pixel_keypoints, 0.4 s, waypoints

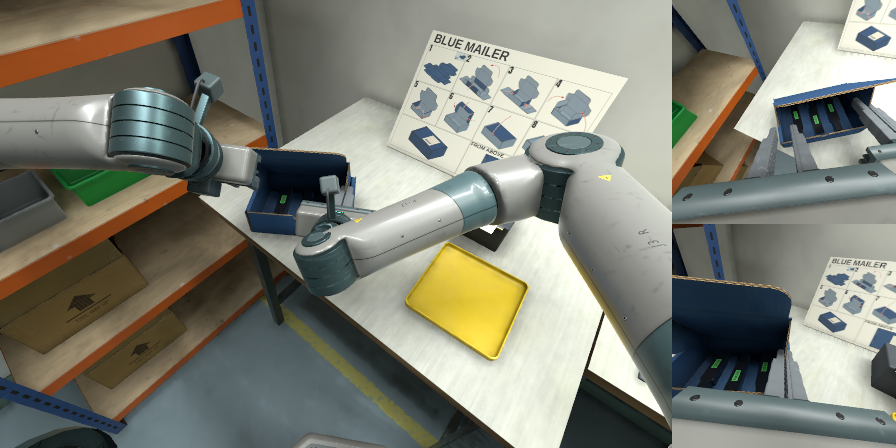R 21 -62 642, 13 -43 89, 99 14 -7, 2. L -166 -78 574, 6 5 100, 99 15 -7, 24. Base. Head 9 48. Camera 531, 0 -66 -75

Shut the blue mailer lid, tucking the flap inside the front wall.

R502490501506453501513454501 L379323367421418367396387394 B500500500 E500501
